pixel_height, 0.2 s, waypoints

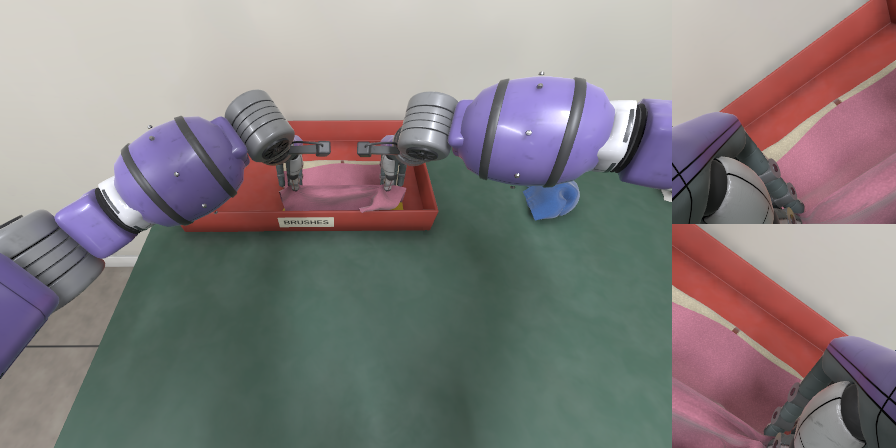R 105 436 421, 0 100 -5, 0 5 100, 0, tips 14 39 124, 22 50 126, 3 47 125, -12 47 121. L -83 436 421, 0 100 -5, 0 -5 -100, 0, tips 15 -40 124, 22 -50 126, 5 -49 126, -13 -47 122. Base. Head 0 54. Camera 551, 0 81 59, 100 0 0

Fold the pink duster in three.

R387178123501500500500t506537479i497477488m503488492r500500500 L294179122501500500500t505461478i496525487m500512493r500500500 B500500500 E499500
